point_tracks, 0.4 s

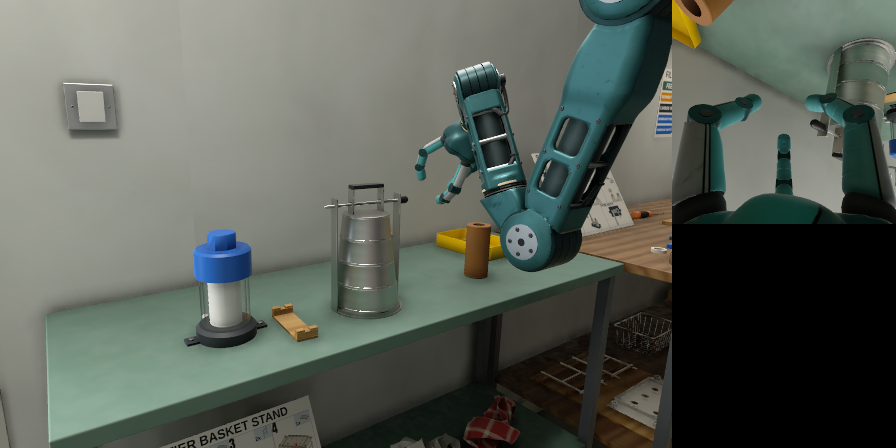R 212 -80 938, -33 66 67, -84 12 -53, 60, tips 0 -39 153, 32 19 152, -34 20 152. Base. Camera 363, 0 -98 -22
0: (469.2, 138.3, 0.858)
1: (452.2, 182.8, 0.960)
2: (424.0, 185.8, 0.917)
3: (0.000, -0.039, 0.153)
4: (0.032, 0.019, 0.152)
5: (-0.034, 0.020, 0.152)
base: (0.000, 0.000, 0.000)

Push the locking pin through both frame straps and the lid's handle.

0: (477.9, 137.3, 0.864)
1: (464.8, 180.2, 0.972)
2: (430.1, 185.3, 0.921)
3: (0.000, -0.048, 0.153)
4: (0.042, 0.024, 0.153)
5: (-0.042, 0.024, 0.152)
